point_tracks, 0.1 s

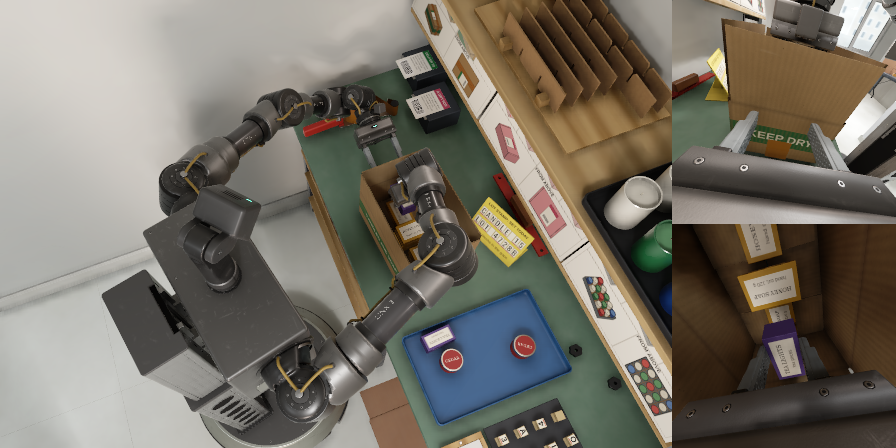R 189 -66 1541, -6 22 97, -93 35 -13, 41. L 146 -170 1598, 38 91 -15, -92 36 -14, 70. Base. Camera 1535, -3 -40 -91
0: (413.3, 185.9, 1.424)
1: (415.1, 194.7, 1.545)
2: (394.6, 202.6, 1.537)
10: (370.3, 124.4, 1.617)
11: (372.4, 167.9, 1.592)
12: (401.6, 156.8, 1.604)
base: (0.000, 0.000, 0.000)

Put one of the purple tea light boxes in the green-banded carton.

0: (411.7, 196.6, 1.473)
1: (412.1, 204.8, 1.593)
2: (395.4, 211.2, 1.586)
10: (370.3, 124.6, 1.617)
11: (372.4, 168.1, 1.592)
12: (401.6, 156.9, 1.604)
